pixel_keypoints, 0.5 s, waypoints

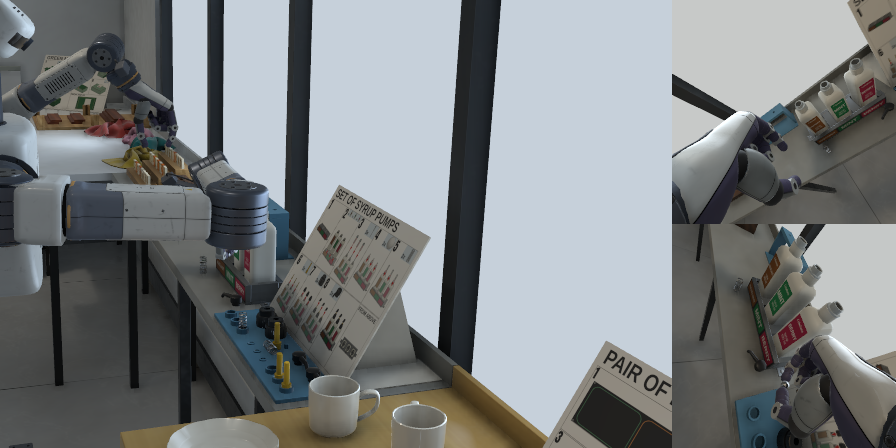R -217 71 1845, -4 97 25, 33 -22 92, 2, tips 17 33 106, 19 56 108, 7 44 70, -10 40 63, -21 40 57. L -402 -185 2042, -4 97 25, -93 6 -36, 23, tips 15 -21 124, 15 -73 126, 6 -43 74, -10 -40 66, -22 -39 59. Base. Camera 659, 4 -97 -25

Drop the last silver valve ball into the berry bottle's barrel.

R407387510404474512408472509t500500500i500498499m500500501r500500500l500500500 L320296500310376499332375501t500500500i500500499m500500500r500500500l500500500 B500500500
